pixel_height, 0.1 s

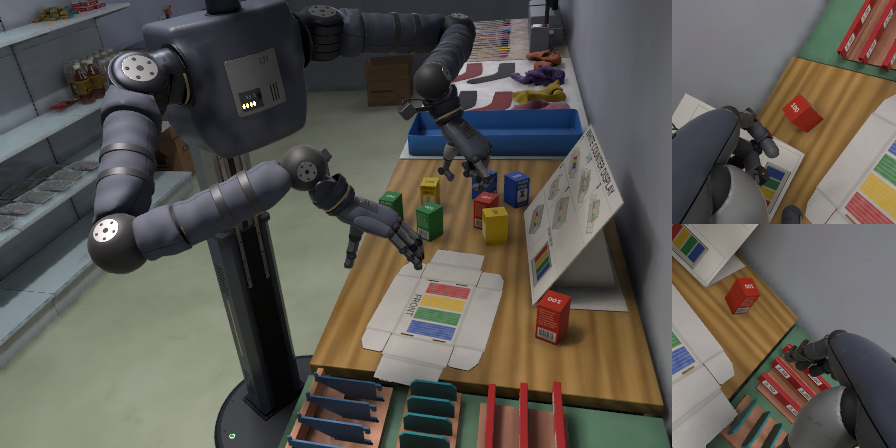R 17 548 825, 2 100 0, 100 -2 -5, 96, tips 15 -12 123, 21 106 124, 4 106 125, -13 107 122, -28 104 102. L 200 534 1043, -8 99 9, -70 -12 70, 29, tips 15 -16 108, 16 -77 108, 6 -43 74, -10 -40 66, -21 -39 59. Base. Camera 825, -6 49 87, 99 12 0

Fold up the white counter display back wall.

R390268229501475498500 L465211228503498504499t501500499i500499500m500500501r500500500l500500501 B500500500
